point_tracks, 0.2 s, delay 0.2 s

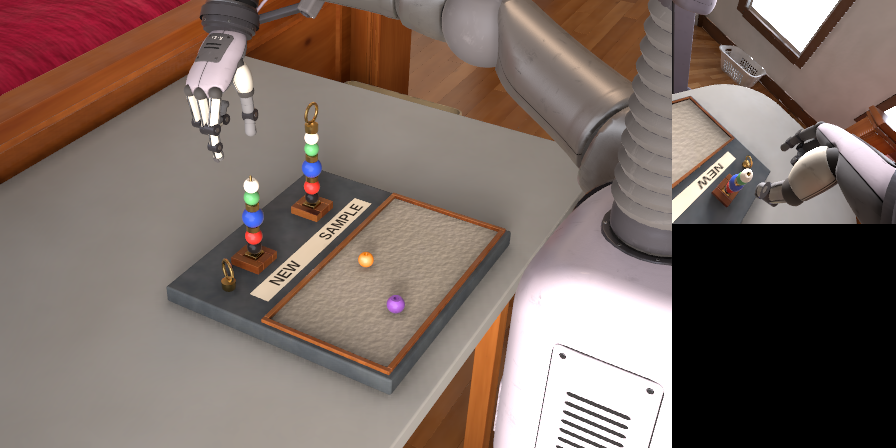R -113 -95 1060, 16 86 48, -49 49 -72, 33, tips 13 8 105, 13 72 106, 6 37 62, -8 34 56. Base. Camera 713, 1 -82 -57
0: (209.4, 33.9, 1.002)
1: (246.5, 127.5, 1.079)
2: (219.4, 147.9, 1.041)
3: (0.013, 0.008, 0.105)
4: (0.013, 0.072, 0.106)
5: (0.006, 0.037, 0.062)
6: (-0.008, 0.034, 0.056)
base: (0.000, 0.000, 0.000)

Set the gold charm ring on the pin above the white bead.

0: (208.5, 71.9, 0.974)
1: (234.1, 158.3, 1.063)
2: (238.3, 179.2, 1.027)
3: (0.013, 0.014, 0.105)
4: (0.013, 0.064, 0.106)
